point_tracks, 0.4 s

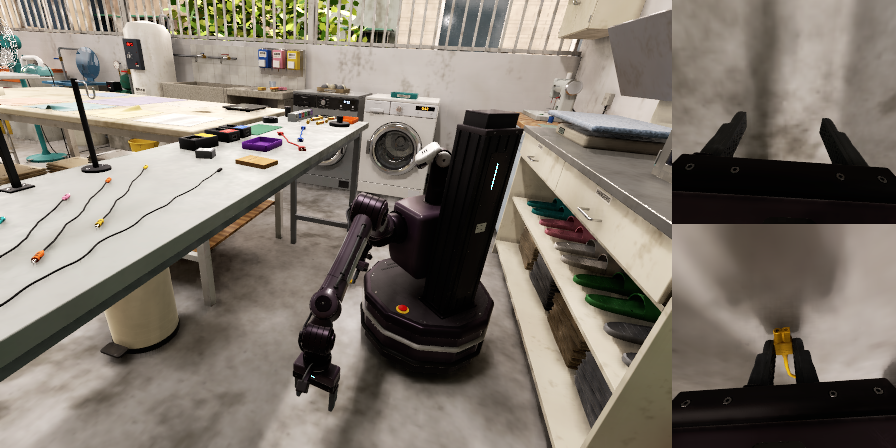R 83 300 1761, -35 94 6, 76 32 -57, 19. L -54 457 869, -6 90 43, -91 -23 35, 84. Camera 1051, 6 -90 -43
0: (358.3, 258.4, 1.754)
1: (347.6, 277.8, 1.772)
2: (353.4, 280.9, 1.750)
10: (315.9, 364.0, 0.817)
11: (297.2, 388.7, 0.887)
12: (332.2, 404.9, 0.851)

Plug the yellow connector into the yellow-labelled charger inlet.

0: (369.1, 254.0, 1.801)
1: (359.9, 273.7, 1.814)
2: (362.9, 275.2, 1.802)
10: (315.9, 364.0, 0.817)
11: (297.2, 388.8, 0.887)
12: (332.2, 405.0, 0.851)
